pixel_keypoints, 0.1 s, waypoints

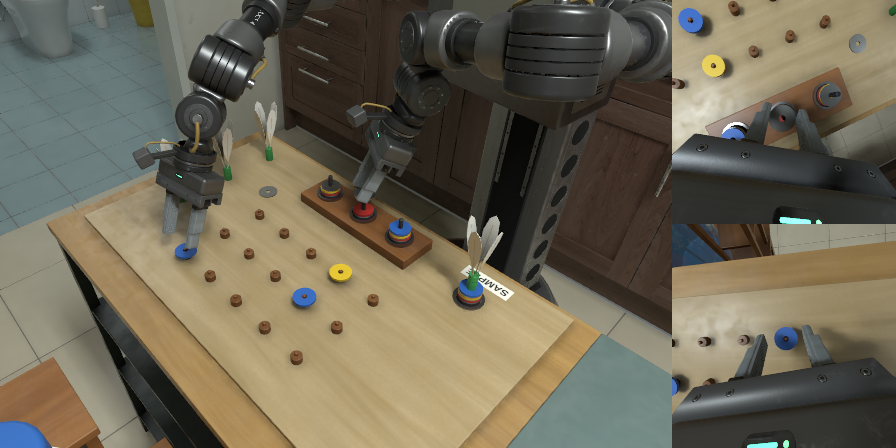R -265 17 892, -26 91 33, -79 -39 47, 50. L 47 -64 934, -42 73 54, -13 -64 76, 36. Base. Camera 648, 0 -77 -64

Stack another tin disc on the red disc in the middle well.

R357414500359527498331501500 L557362508523433505528457509 B499500500
